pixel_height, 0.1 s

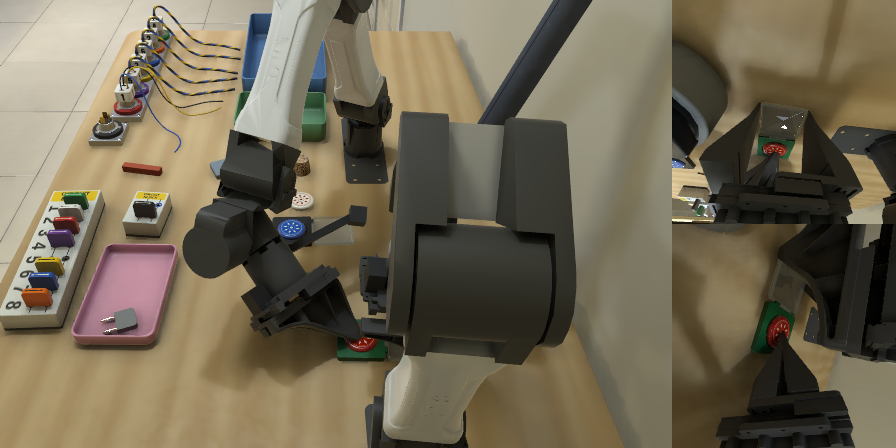R 36 580 450, 57 60 -56, 43 -80 -42, 0. L 125 587 448, -11 99 0, -1 0 -100, 58. Camera 600, 1 67 74, 100 -2 0

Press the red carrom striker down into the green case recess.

R354329020 L428334015500500500499
